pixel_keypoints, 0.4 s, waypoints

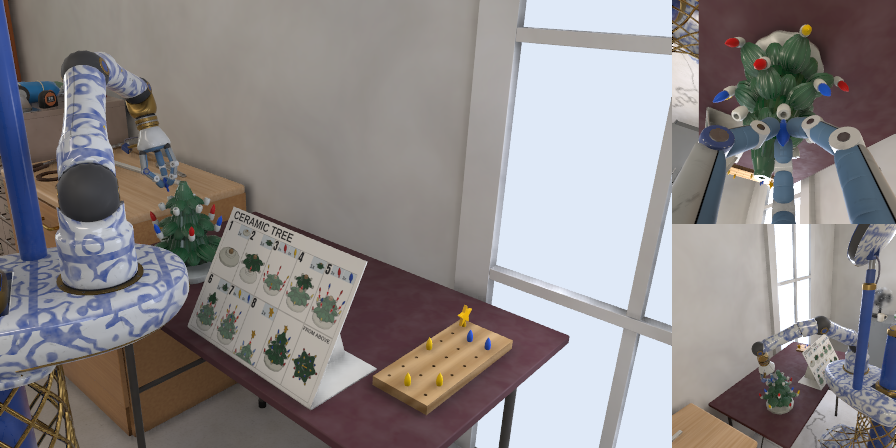R -465 -116 1710, 26 95 15, 73 -30 61, 9, tips 0 -13 146, 10 6 146, -11 6 146. Base. Camera 1514, 1 -93 -37

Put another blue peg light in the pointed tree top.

R318376500327440502334438499t500507497i490495494m509494495 B500500500
